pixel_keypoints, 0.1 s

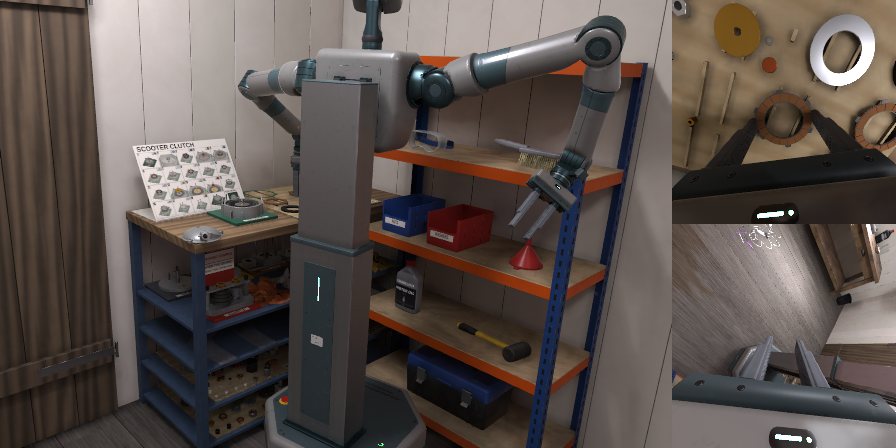R 506 15 1554, -64 75 -15, -76 -65 -2, 42. L -161 -148 2573, -4 96 28, -29 25 -92, 101. Base. Camera 1470, 4 -96 -28

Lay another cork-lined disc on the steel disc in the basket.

R708458500692520500673495500 L463404493458447496466440491 B500500500
